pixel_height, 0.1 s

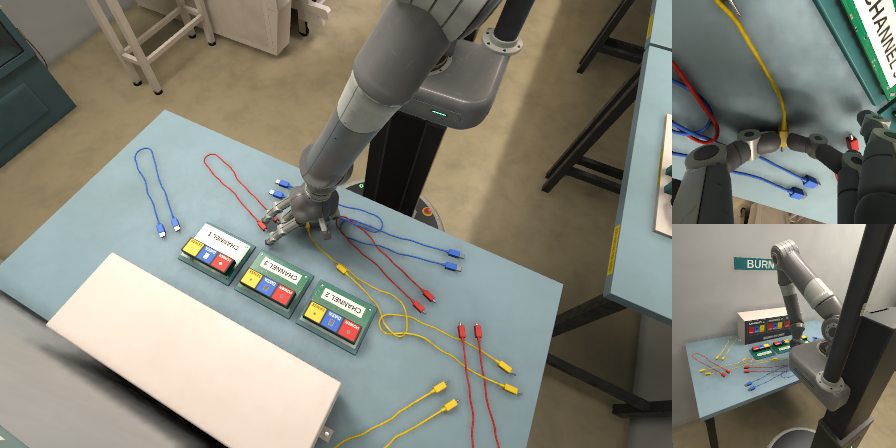R -66 827 458, -19 98 7, -95 -17 -25, 6, tips 0 -16 158, 30 102 173, 0 13 159, -30 101 173. Base. Camera 839, 1 87 49, 100 -1 0

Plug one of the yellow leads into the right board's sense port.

R306224010500500500501t500498501i500500500m500500500r500501501 B500500500
